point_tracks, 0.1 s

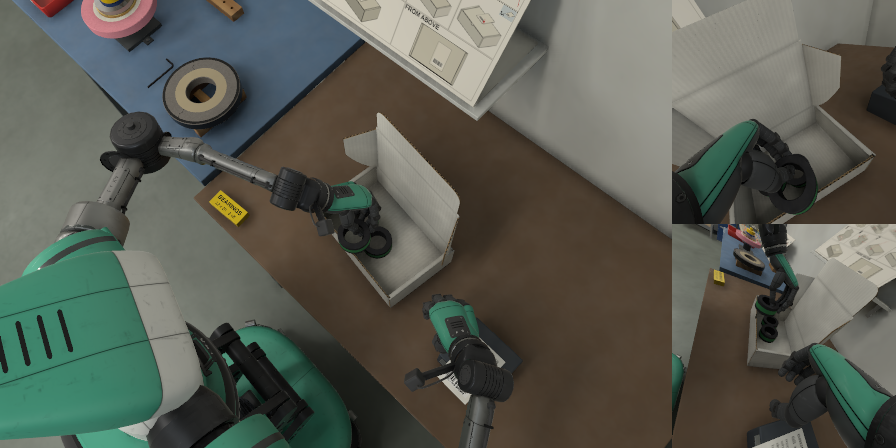R 184 196 1030, -3 30 95, -17 -94 29, 36, tips 15 21 124, 21 72 125, 4 72 126, -13 73 122, -28 74 109. L 60 9 1128, 25 59 77, -86 50 -10, 6, tips 16 -37 124, 21 -57 125, 4 -58 125, -13 -53 122, -28 -55 110. Base. Camera 1183, -11 -37 -92
0: (447.1, 318.5, 0.915)
1: (435.9, 342.0, 1.021)
2: (429.2, 312.3, 1.038)
3: (0.015, 0.021, 0.124)
4: (0.021, 0.072, 0.125)
5: (0.004, 0.072, 0.126)
6: (-0.013, 0.073, 0.122)
7: (-0.028, 0.074, 0.109)
10: (350.6, 190.5, 1.036)
11: (358.6, 230.6, 1.126)
12: (369.3, 224.3, 1.129)
13: (0.016, -0.037, 0.124)
14: (0.021, -0.057, 0.125)
15: (0.004, -0.058, 0.125)
16: (-0.013, -0.053, 0.122)
17: (-0.028, -0.055, 0.110)
base: (0.000, 0.000, 0.000)

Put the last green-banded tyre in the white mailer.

0: (447.2, 318.6, 0.915)
1: (435.8, 341.9, 1.022)
2: (429.2, 312.3, 1.038)
6: (-0.013, 0.074, 0.122)
10: (372.7, 204.8, 1.022)
11: (380.1, 243.5, 1.113)
12: (388.6, 238.9, 1.114)
13: (0.017, -0.052, 0.119)
14: (0.021, -0.048, 0.122)
15: (0.004, -0.052, 0.123)
17: (-0.027, -0.055, 0.110)
